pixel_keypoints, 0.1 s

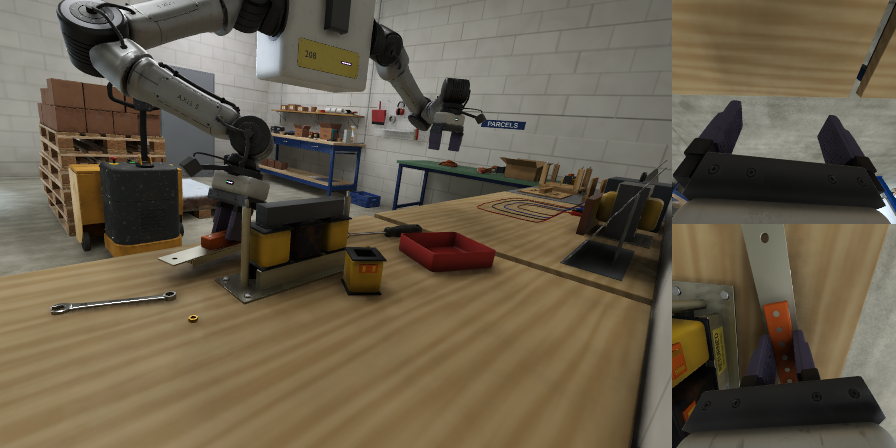R -195 14 613, -25 97 0, -86 -22 45, 24. L 358 -255 1110, -10 96 27, -81 8 -58, 94. Base. Camera 252, 10 -96 -27

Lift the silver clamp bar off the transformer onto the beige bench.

R409426506396522514388519497 L614327500 B500500500
